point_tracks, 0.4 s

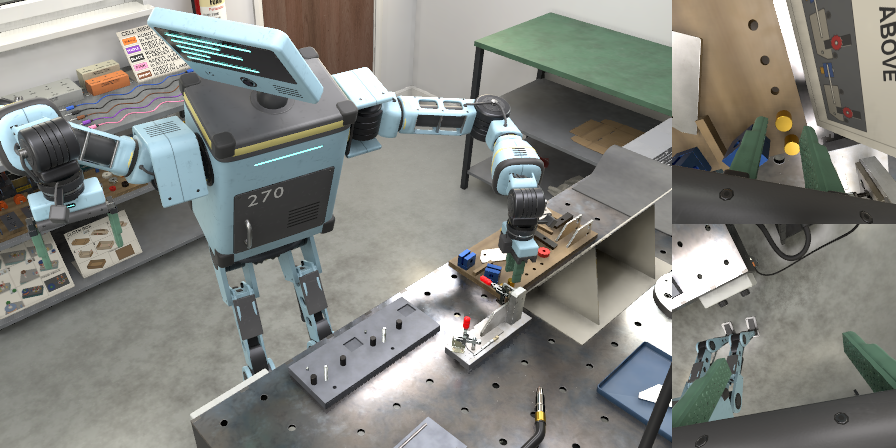R -438 44 1132, 2 80 59, -88 30 -37, 110. L 440 120 1619, 2 81 59, 17 58 -80, 32. Base. Camera 1125, -2 -80 -59
0: (63.7, 190.9, 1.060)
1: (119.8, 237.2, 1.156)
2: (43.0, 260.6, 1.107)
10: (519.3, 232.8, 1.548)
11: (516.4, 278.2, 1.598)
12: (508.2, 264.7, 1.640)
base: (0.000, 0.000, 0.000)

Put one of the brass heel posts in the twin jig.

0: (63.8, 191.0, 1.060)
1: (119.9, 237.3, 1.156)
2: (43.1, 260.7, 1.107)
10: (517.8, 241.0, 1.563)
11: (514.9, 285.8, 1.613)
12: (506.8, 272.1, 1.655)
